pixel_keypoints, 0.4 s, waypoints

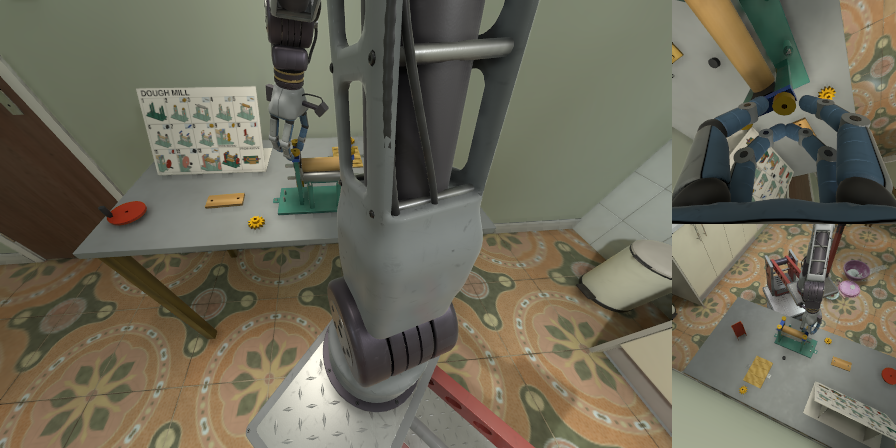R -121 -195 576, -16 63 76, -35 68 -64, 33, tips 18 -24 146, 18 25 146, -18 7 146, -18 -3 146. Base. Head -51 47. Camera 480, 0 -68 -73

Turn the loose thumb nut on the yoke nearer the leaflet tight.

R452312502453381493449393499t500502500i500499500m500489495r500510494 B500500500 E501500
